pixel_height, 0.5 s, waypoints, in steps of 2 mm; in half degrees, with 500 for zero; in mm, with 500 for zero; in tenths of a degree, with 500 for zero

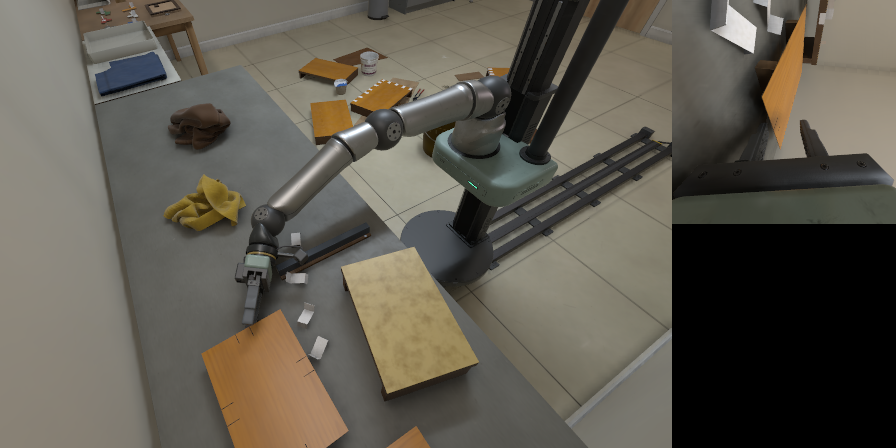R -198 629 286, -9 25 -96, 16 -95 -26, 44. Base. Camera 1496, -3 76 65, 100 4 0

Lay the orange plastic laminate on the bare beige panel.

R249321434500500500460 B500500500
